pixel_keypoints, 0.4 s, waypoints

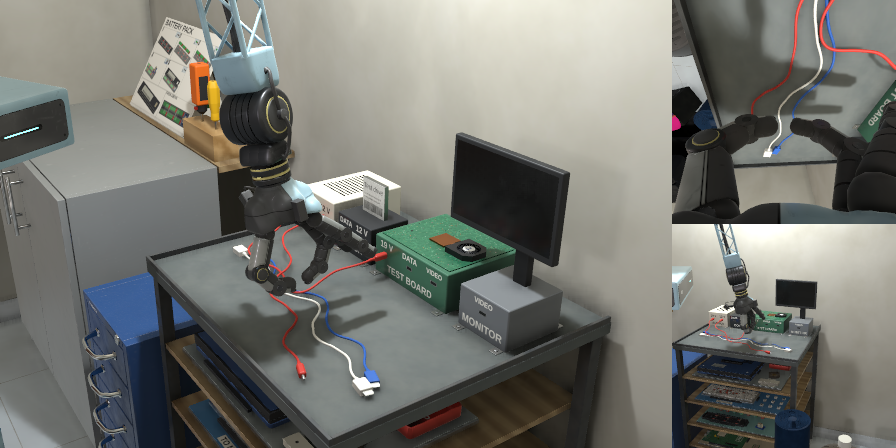R -57 97 1242, 22 92 32, 78 -36 51, 14, tips 0 -20 158, 30 125 157, 0 18 160, -30 125 156. Base. Camera 676, 0 -91 -41

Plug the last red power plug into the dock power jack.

R454536437450656430476651422t500499500i500500500m500500500r500500500 B500500500
